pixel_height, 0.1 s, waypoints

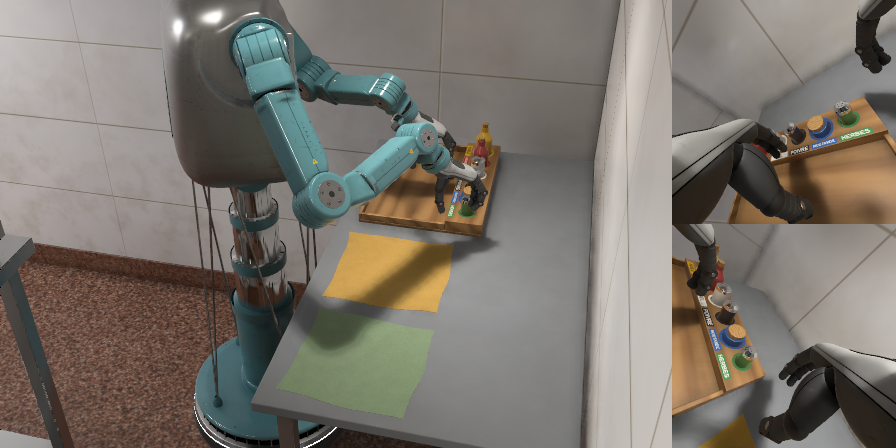R 240 1033 1563, 0 100 0, 98 0 22, 58, tips 15 10 124, 21 83 126, 4 83 125. L 197 1033 1764, 0 100 0, -98 0 -22, 73, tips 15 -3 125, 21 -91 126, 4 -91 125. Base. Camera 1147, -2 57 82, 100 3 0

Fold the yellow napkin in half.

R456204114500501500499t500500500i500500500m500500500 L429160115t500500500i500500499m500500500 B483510367
